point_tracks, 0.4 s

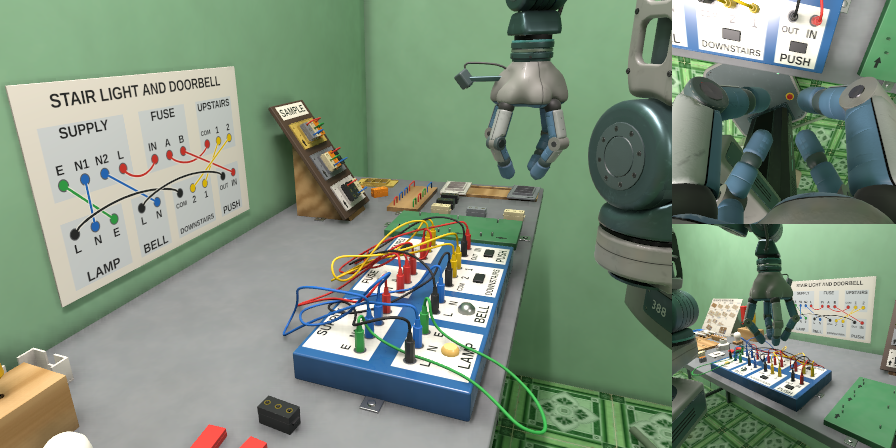R 296 -94 796, 4 94 33, 86 -20 47, 40, tips 0 -30 157, 30 0 157, 0 29 158, -29 0 158. Base. Camera 396, -5 -94 -33
0: (527.7, 86.3, 0.756)
1: (507.5, 166.9, 0.782)
2: (533.4, 161.4, 0.810)
3: (0.000, -0.030, 0.157)
4: (0.030, 0.000, 0.157)
5: (0.000, 0.029, 0.158)
6: (-0.029, 0.000, 0.158)
base: (0.000, 0.000, 0.000)

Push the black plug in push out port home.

0: (560.9, 69.9, 0.730)
1: (537.6, 154.3, 0.753)
2: (567.3, 148.2, 0.786)
3: (0.000, -0.035, 0.157)
4: (0.034, 0.000, 0.157)
5: (0.000, 0.034, 0.158)
6: (-0.034, 0.000, 0.158)
